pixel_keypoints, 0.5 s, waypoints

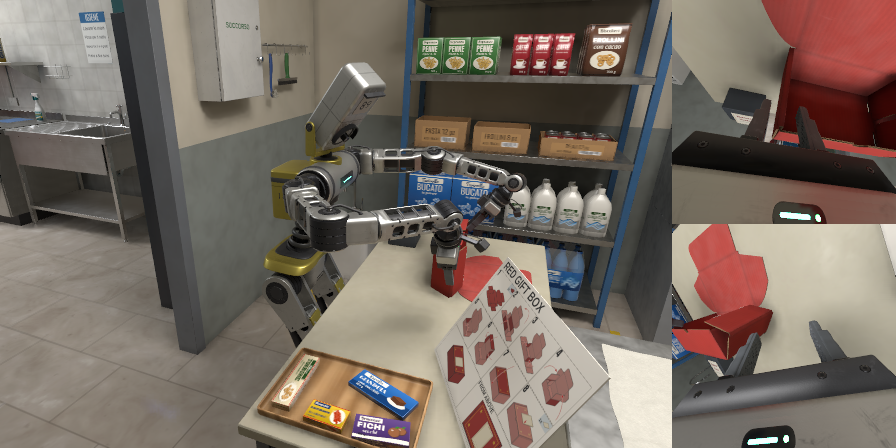R 312 122 1159, 25 68 69, -30 73 -61, 68. L 478 4 1521, -55 68 49, -35 34 -87, 36. Base. Camera 700, 0 -93 -36

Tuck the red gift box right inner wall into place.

R609530494614551496610592498 L646481518621519518623510517
